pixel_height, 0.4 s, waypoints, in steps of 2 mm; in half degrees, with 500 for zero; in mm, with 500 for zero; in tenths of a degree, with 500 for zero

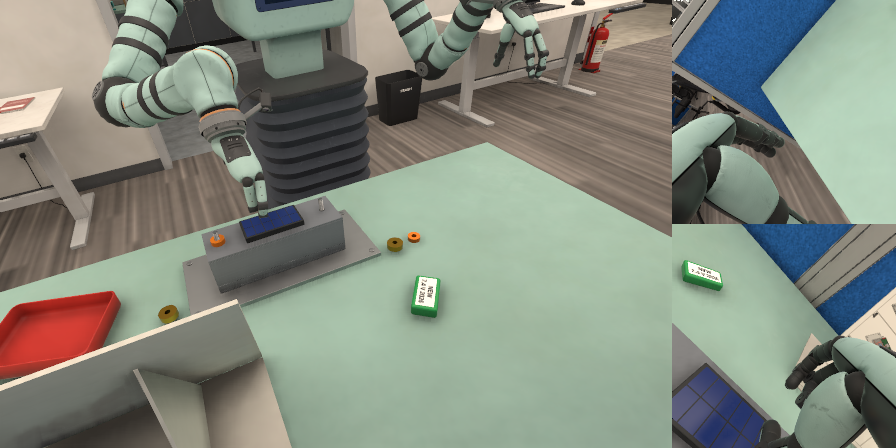R -146 318 473, 1 100 0, 40 0 -92, 20, tips 14 17 91, 14 62 91, 5 37 62. L 339 239 798, 0 100 0, -40 0 92, 81, tips 13 10 103, 18 -89 104, 3 -90 105. Base. Camera 1293, -5 60 80, 100 9 0

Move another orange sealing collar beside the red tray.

R212227479500500501499t500500500i499500500m500500500 L513066527 B500500500
